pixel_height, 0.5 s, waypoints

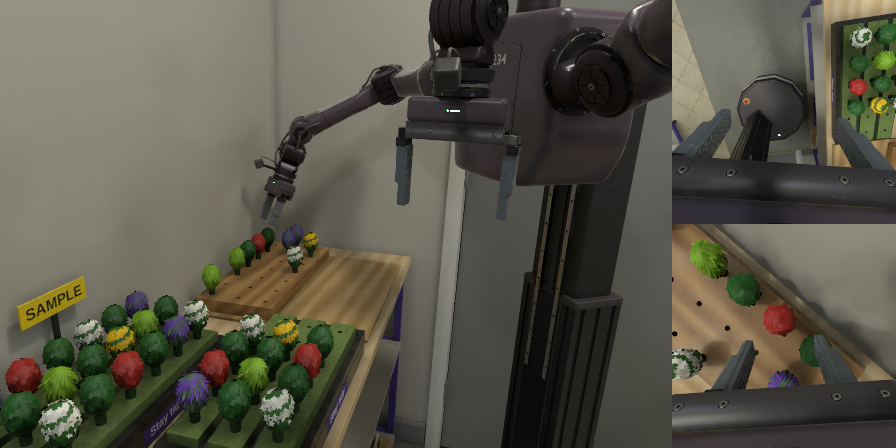R -195 383 1384, -34 92 -20, -49 1 87, 62. L 142 129 560, 0 100 0, -88 0 48, 110. Base. Camera 546, 1 28 96, 100 -2 0

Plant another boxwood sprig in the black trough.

R266218146501500500500 L450201416500500499500 B499499500
